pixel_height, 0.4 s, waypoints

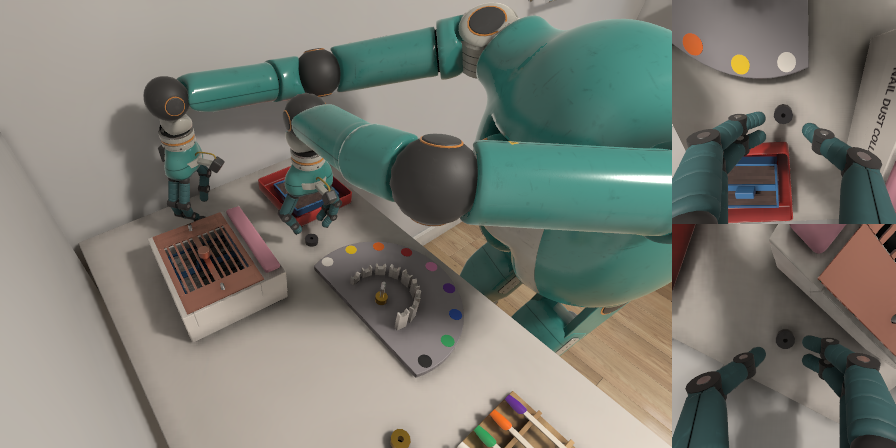R -277 570 646, 0 100 0, -26 0 -97, 40, tips 0 -29 145, 12 28 147, -12 28 147. L -39 569 595, 1 100 0, -87 1 -49, 40, tips 0 29 146, 12 -28 146, -12 -28 146. Base. Camera 629, 1 69 72, 100 -2 0

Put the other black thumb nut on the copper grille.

R197209042500500500490t500508498i500494498m500494498 L310228043500500500492t500493498i500505499m500505499 B500500500
